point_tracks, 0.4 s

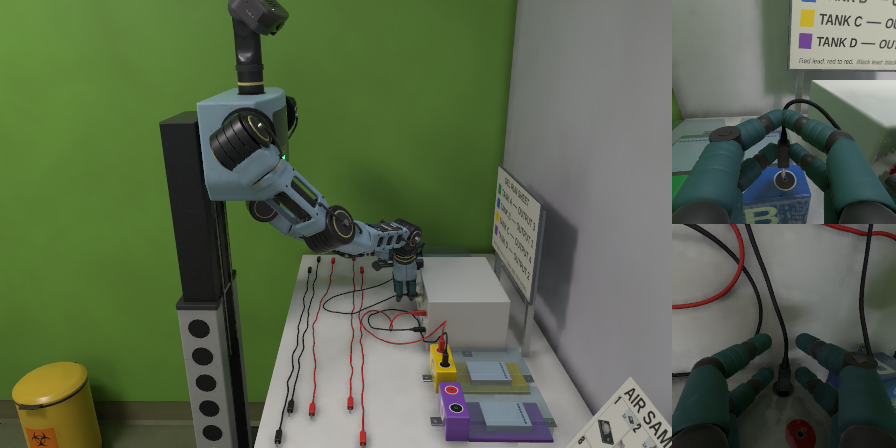R 198 202 1517, 6 80 60, -5 -60 80, 21, tips 19 -19 131, 19 18 131, -19 19 131, -19 -18 131. L 255 83 1609, 98 8 -16, -18 33 -93, 0, tips 19 3 130, 19 -6 131, -19 -11 130, -19 11 131. Base. Camera 763, -2 -94 -34
0: (403.5, 261.0, 1.445)
1: (403.9, 296.9, 1.500)
2: (401.8, 287.1, 1.533)
3: (0.019, -0.019, 0.131)
4: (0.019, 0.018, 0.131)
5: (-0.019, 0.019, 0.131)
6: (-0.019, -0.018, 0.131)
10: (378.6, 246.5, 1.628)
11: (417.1, 250.9, 1.599)
12: (417.3, 248.5, 1.618)
13: (0.019, 0.003, 0.130)
14: (0.019, -0.006, 0.131)
15: (-0.019, -0.011, 0.130)
16: (-0.019, 0.011, 0.131)
base: (0.000, 0.000, 0.000)

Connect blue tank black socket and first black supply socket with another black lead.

0: (403.5, 260.9, 1.445)
1: (403.9, 296.8, 1.500)
2: (401.8, 287.0, 1.533)
3: (0.019, -0.019, 0.130)
5: (-0.019, 0.018, 0.131)
10: (379.8, 246.9, 1.626)
11: (418.4, 251.4, 1.597)
12: (418.6, 249.0, 1.616)
13: (0.019, -0.027, 0.107)
14: (0.019, 0.039, 0.088)
15: (-0.019, 0.033, 0.093)
16: (-0.019, -0.034, 0.092)
